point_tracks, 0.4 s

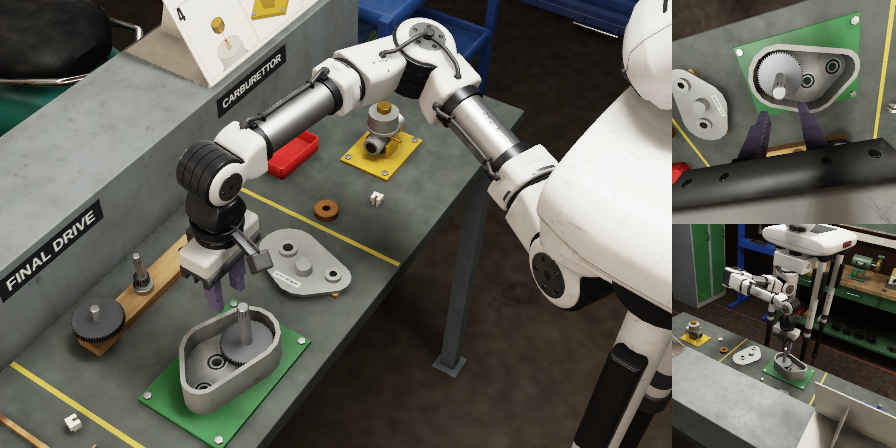R -152 95 1203, -1 69 72, -55 60 -58, 36. Base. Camera 1919, 0 -69 -72
0: (217.9, 231.8, 1.116)
1: (238.0, 278.6, 1.219)
2: (212.8, 304.4, 1.187)
base: (0.000, 0.000, 0.000)

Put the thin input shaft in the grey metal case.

0: (162.0, 198.6, 1.147)
1: (186.3, 246.9, 1.250)
2: (160.4, 271.2, 1.217)
